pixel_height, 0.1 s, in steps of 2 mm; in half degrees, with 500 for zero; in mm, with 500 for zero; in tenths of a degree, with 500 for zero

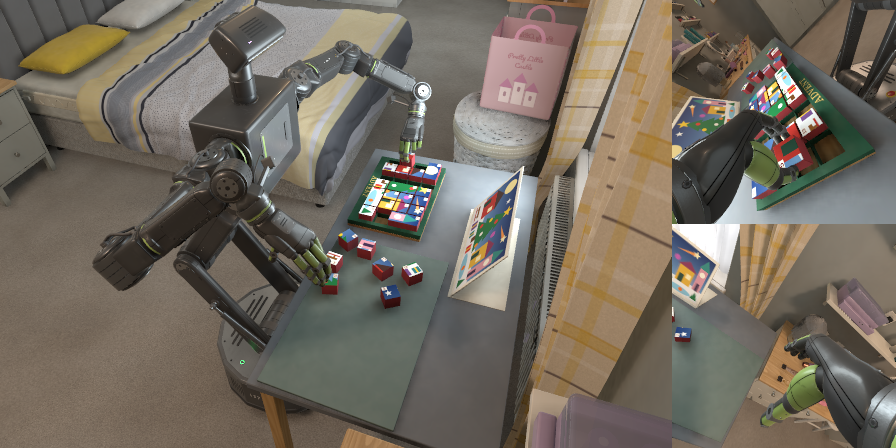R -102 732 674, 0 100 -1, 93 0 -36, 96, tips 15 -12 123, 21 106 124, 4 106 125, -13 107 122, -28 104 102. L 216 1064 1503, 3 99 -10, 37 8 93, 41, tips 15 -19 124, 24 -75 126, 6 -75 125, -10 -42 56, -22 -42 51. Base. Camera 1909, -3 68 73, 100 4 0

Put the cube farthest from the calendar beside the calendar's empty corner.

R298264589t500500500 L406155418500500500485t501485498i499507499m500507498r500500500l500500500 B500500500
